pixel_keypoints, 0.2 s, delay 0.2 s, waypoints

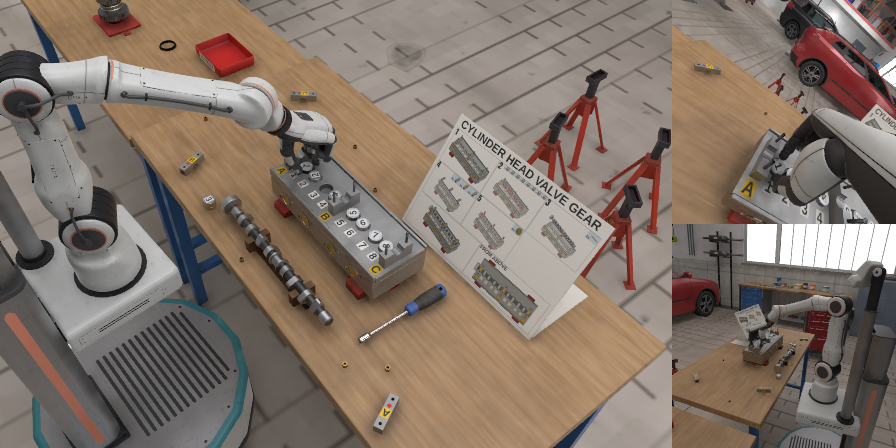R -70 -146 1517, 0 65 76, 81 -45 38, 16, tips 20 41 176, 22 92 178, 9 64 89, -14 61 80, -31 59 72. Base. Camera 1178, 0 -65 -76

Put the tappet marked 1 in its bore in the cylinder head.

R468344494462408492478396495t501491500i500512500m500500503r500500505l501497504
